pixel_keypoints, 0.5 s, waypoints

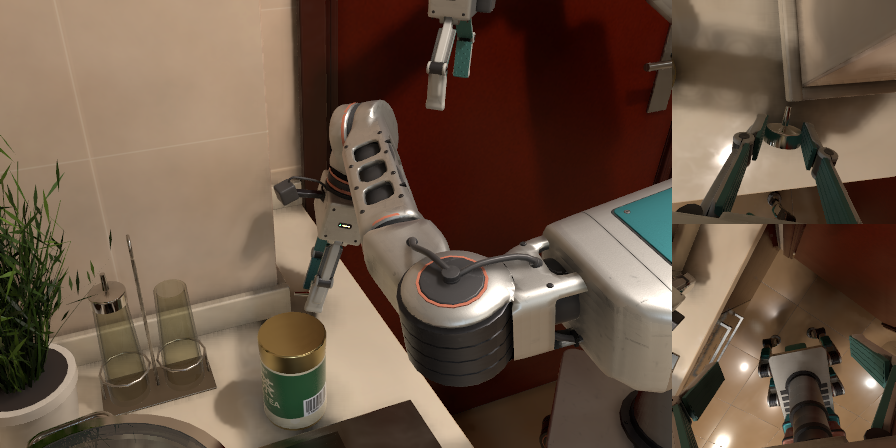R 173 -202 967, 0 85 52, 39 -48 78, 144. L -33 99 955, -27 83 50, -10 -54 84, 42. Camera 629, 0 -85 -52

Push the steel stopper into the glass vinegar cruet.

R619182500 L538516503487576491486608500
